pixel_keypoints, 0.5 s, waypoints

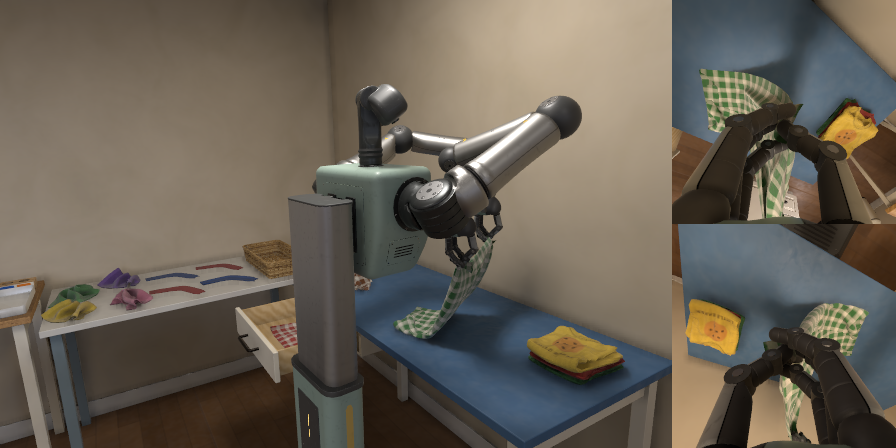R 380 110 1317, 16 95 28, -83 -2 56, 0, tips 0 1 141, 23 -6 141, 0 15 149, -23 -6 142. L 540 46 1560, 12 97 22, 84 2 -55, 0, tips 0 1 141, 23 3 142, 0 -15 148, -23 2 142. Base. Camera 1559, -5 -98 -21

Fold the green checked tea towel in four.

R622494499628551499622550499t500513491i500500500m500476491r500499500 L648467503652515503646515503t500485491i500499500m500521492r500502499 B500500500
